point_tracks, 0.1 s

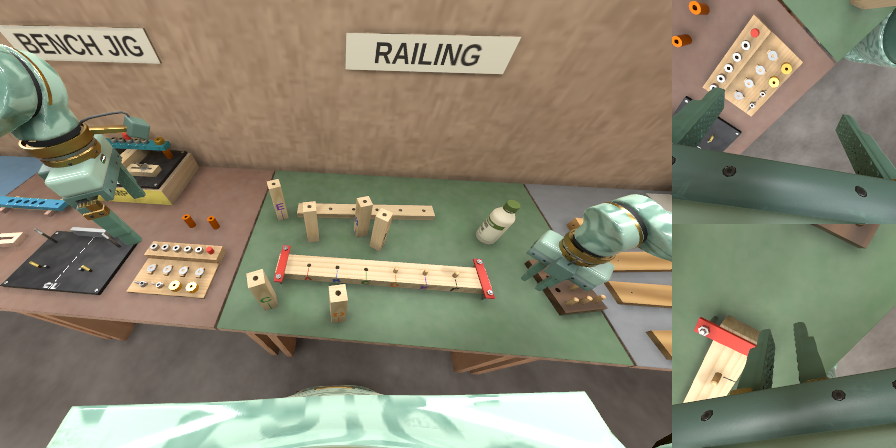R 454 129 531, 0 62 78, 65 60 -47, 21. L -360 -20 414, 0 63 77, 42 70 -57, 110. Base. Head -1 52. Camera 1417, 0 -62 -78
0: (576.6, 251.7, 0.437)
1: (524.5, 273.2, 0.540)
2: (543.2, 285.8, 0.521)
10: (74.0, 153.7, 0.321)
11: (129.3, 239.1, 0.376)
12: (135.3, 189.3, 0.451)
base: (0.000, 0.000, 0.000)
head: (-0.023, 0.899)

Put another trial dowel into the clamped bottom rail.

0: (606.0, 256.6, 0.432)
1: (547.9, 277.3, 0.535)
2: (567.7, 290.2, 0.516)
